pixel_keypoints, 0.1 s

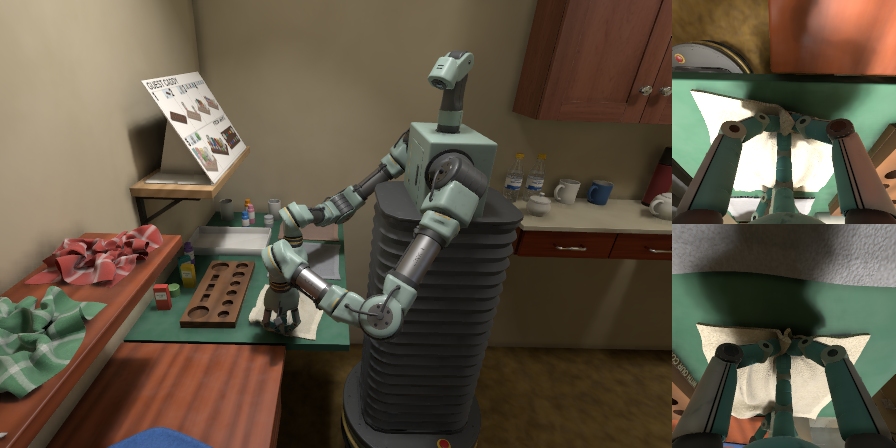R -139 205 1190, -4 95 31, 89 18 -42, 5, tips 0 -11 144, 8 6 143, -9 5 143. L -146 283 1024, -5 84 54, -85 25 -46, 7, tips 0 12 144, 8 -6 143, -10 -6 144. Base. Camera 1511, 4 -90 -43

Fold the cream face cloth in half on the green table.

R456543504452592506460596503t500517490i478486483m523488483 L445607498444657500450653496t500484490i479514484m522513484 B500500500
